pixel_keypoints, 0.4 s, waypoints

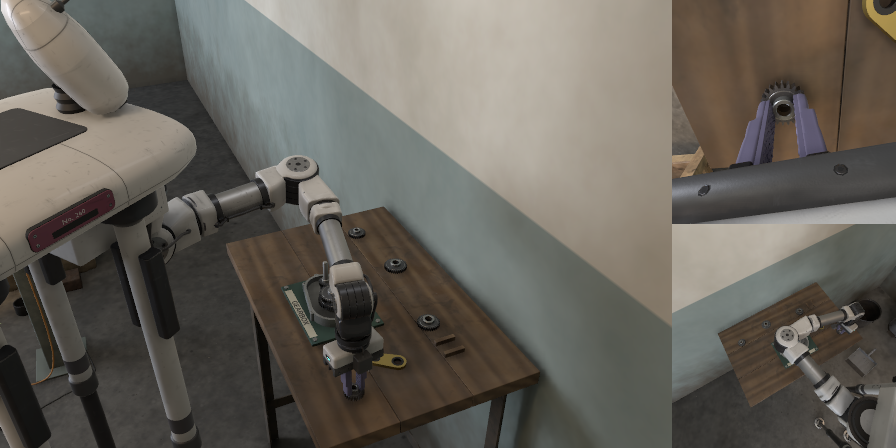R 36 327 1247, 2 84 54, 87 -29 40, 19. Base. Camera 976, -3 -85 -53

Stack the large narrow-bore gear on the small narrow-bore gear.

R506575527503646529511640522 B500500500
